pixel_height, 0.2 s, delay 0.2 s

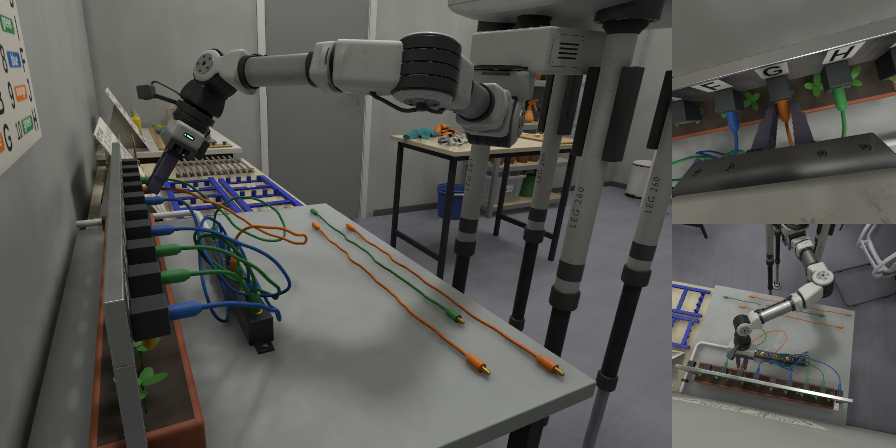R -315 196 743, -50 84 -23, -43 0 91, 21. Base. Camera 370, 1 33 94, 100 -3 0

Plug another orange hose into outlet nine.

R162175188500499501500 B500500500
